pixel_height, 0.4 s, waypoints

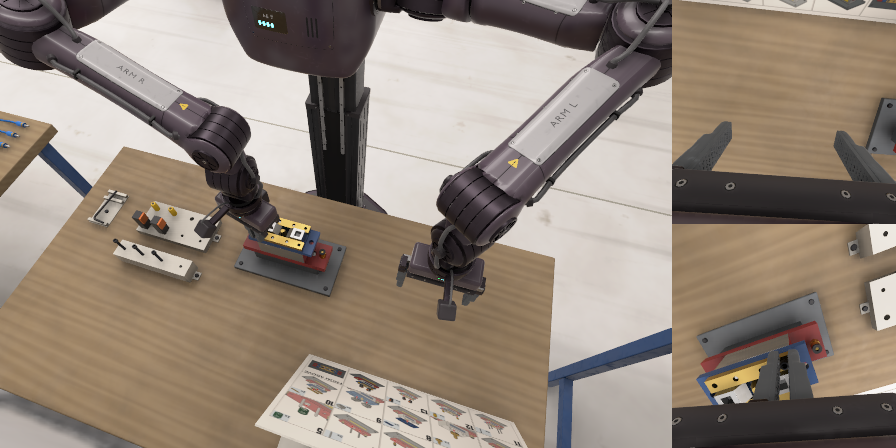R -182 707 381, -1 100 0, -84 0 54, 9. L 160 685 248, 0 100 0, -95 0 31, 110. Base. Camera 857, -2 87 49, 100 3 0

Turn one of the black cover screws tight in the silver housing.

R256231150500578500515 L432288172 B500500500
